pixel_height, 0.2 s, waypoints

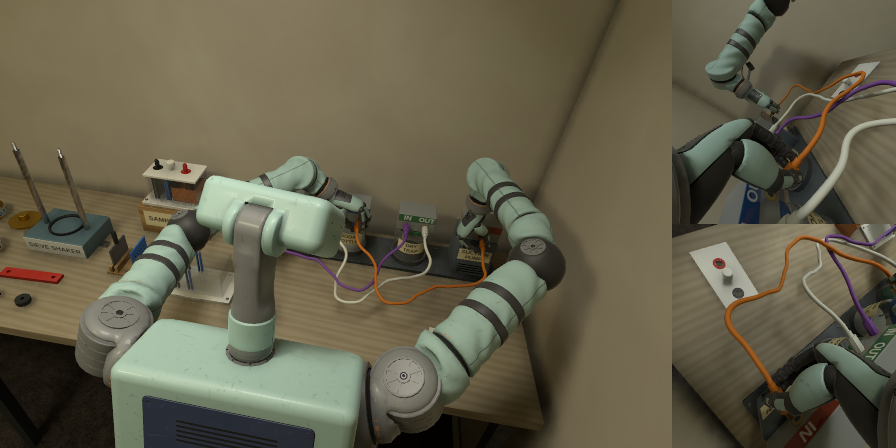R 406 701 819, 63 77 0, -77 63 5, 9, tips 14 25 105, 20 47 106, 6 48 106. L 103 699 867, 32 95 4, -93 31 18, 10, tips 13 -25 105, 20 -46 106, 6 -48 106. Base. Camera 850, 4 62 78, 100 -7 0

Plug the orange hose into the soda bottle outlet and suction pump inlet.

R480246149500500500491t500514496i499494498m499493497 L357227150500500500490t501487497i499505498m500506498
